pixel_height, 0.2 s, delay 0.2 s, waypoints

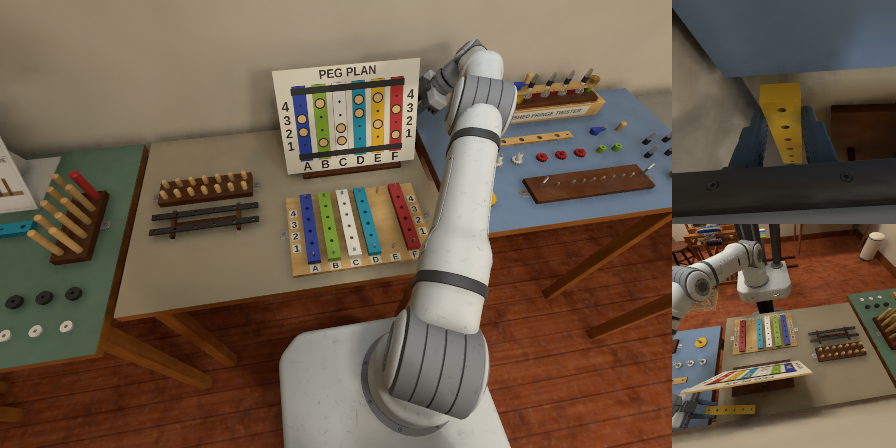R 214 636 825, -58 81 10, 2 14 -99, 29. Base. Camera 675, 0 83 55, 100 0 0

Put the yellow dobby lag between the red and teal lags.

R421111055500500500489 B500500500
